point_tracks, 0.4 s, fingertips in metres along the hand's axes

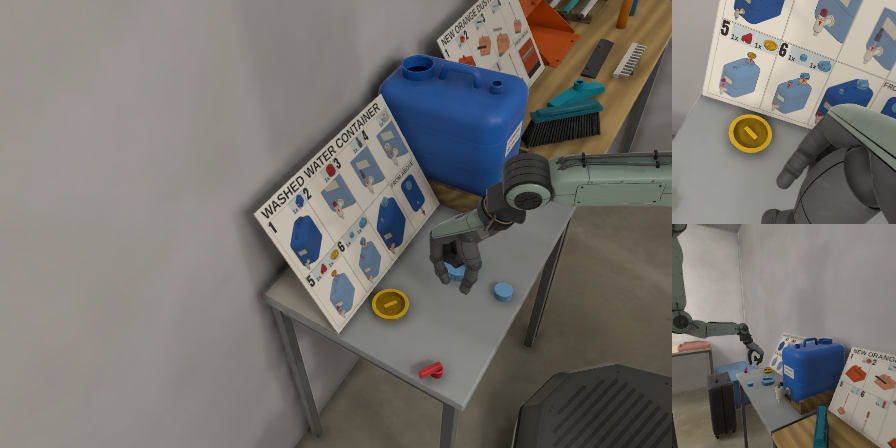R 223 106 1022, 10 88 47, -62 -31 72, 13, tips 20 34 148, 20 79 150, 8 52 90, -13 48 79. Camera 935, -10 -69 -71
0: (454.4, 223.2, 0.966)
1: (460.9, 283.0, 1.010)
2: (447.3, 276.2, 1.034)
3 thumb: (0.020, 0.034, 0.148)
4 index: (0.020, 0.079, 0.150)
5 middle: (0.008, 0.052, 0.090)
6 ring: (-0.013, 0.048, 0.079)

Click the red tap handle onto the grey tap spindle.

0: (440.8, 258.4, 0.915)
1: (451.1, 311.6, 0.977)
2: (438.4, 301.7, 1.001)
3 thumb: (0.019, 0.034, 0.149)
6 ring: (-0.013, 0.048, 0.080)
